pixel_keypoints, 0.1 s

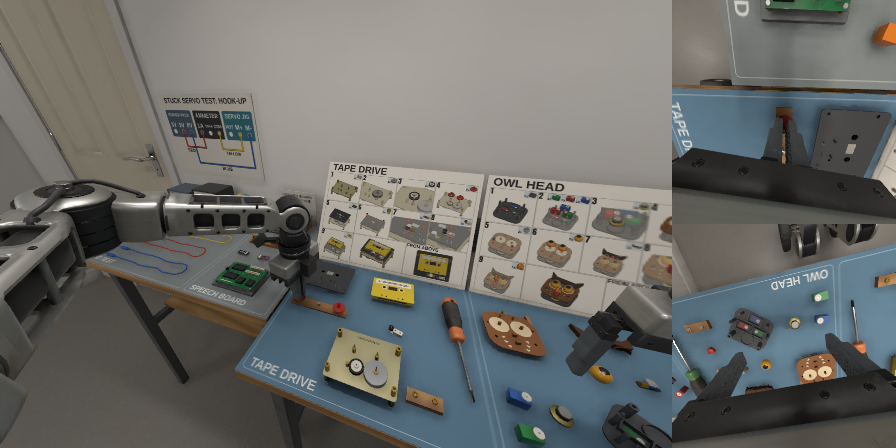R 374 192 277, 0 87 49, -95 -15 27, 110. L -88 163 535, -1 87 49, 51 -42 75, 6. Base. Camera 435, 0 -87 -49

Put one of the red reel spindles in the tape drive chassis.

R869631500 L458536494465594490460601500 B500500500
